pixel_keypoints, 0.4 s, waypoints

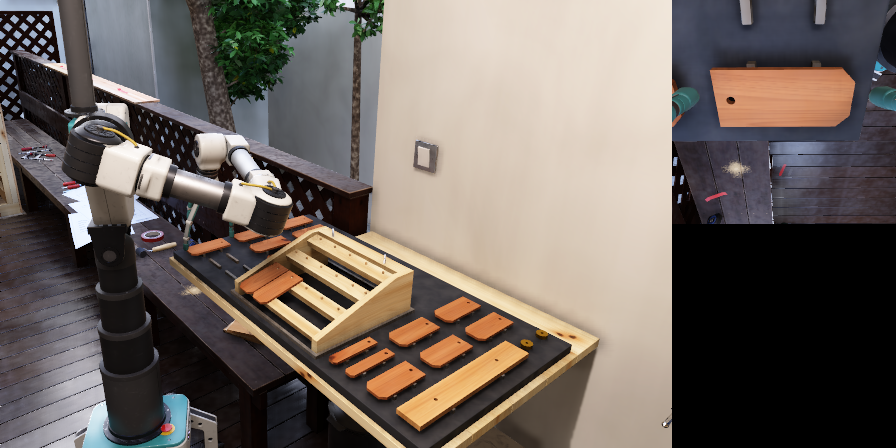R -405 26 1671, -20 81 56, -97 -8 -23, 160, tips 0 -86 200, 75 43 199, -75 43 199. Base. Camera 764, 3 -92 -39

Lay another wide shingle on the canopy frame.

R368472509396524509334517507t500500500i499500500m500500500 B500499500
